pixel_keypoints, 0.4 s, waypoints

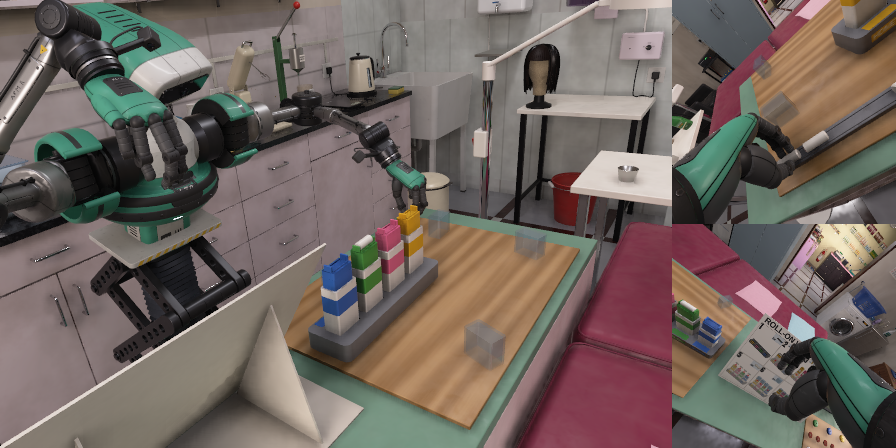R -240 -69 670, 9 91 40, 79 18 -59, 38, tips 15 20 125, 24 73 125, 6 73 126, -10 41 66, -21 39 59. L 191 -29 1282, 9 91 41, -79 -18 59, 8, tips 15 -36 124, 24 -59 126, 7 -59 125, -10 -40 63, -21 -39 57. Base. Camera 546, -9 -91 -40

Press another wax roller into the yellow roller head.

R303290500314421498336428502t500500500m500500500r500500500l500499501 L570413496568478494575480498t502483494i498512496m499509496r500500496l500500496 B500500500
